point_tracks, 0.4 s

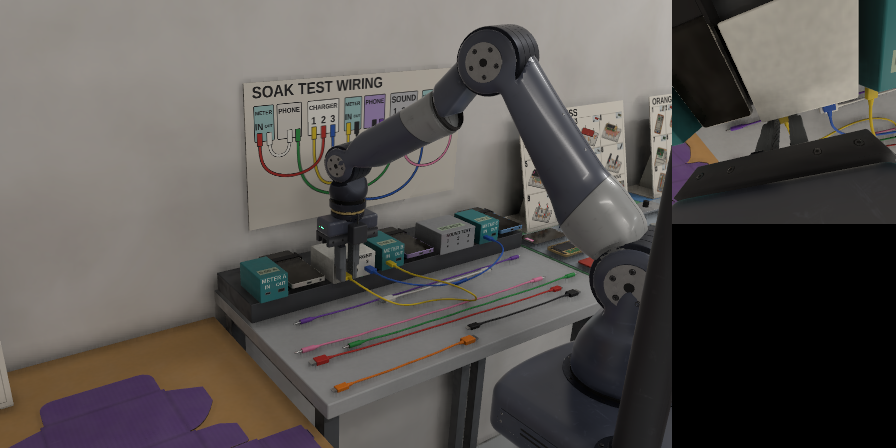R 20 96 1234, -1 93 36, 84 -18 50, 15. Base. Camera 591, 1 -94 -35
0: (346.6, 214.2, 1.192)
1: (337.9, 274.0, 1.226)
2: (352.9, 270.0, 1.243)
base: (0.000, 0.000, 0.000)

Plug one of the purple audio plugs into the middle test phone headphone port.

0: (346.5, 214.0, 1.192)
1: (334.5, 274.6, 1.222)
2: (356.0, 269.0, 1.247)
